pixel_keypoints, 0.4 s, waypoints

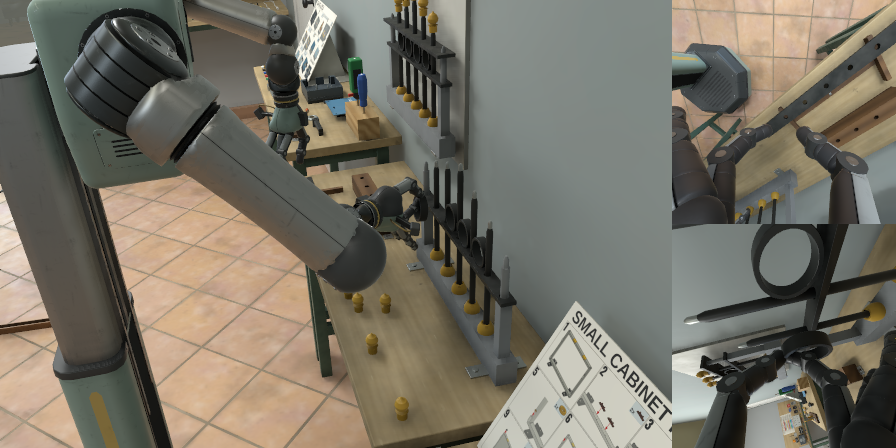R 170 -56 1353, 69 -24 69, -12 89 44, 0, tips 0 -6 144, 23 103 128, 0 8 145, -23 100 131. L -104 -154 1594, 8 87 48, 55 -44 71, 27, tips 0 24 145, 23 -102 129, 0 -22 147, -23 -102 129. Base. Camera 1618, -8 -87 -48

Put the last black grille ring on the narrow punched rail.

R547478495585446492583459492t500528482m500460469r500504496 L452336500464399502451412498t500501499i500500500m500500500r500500501 B500500500
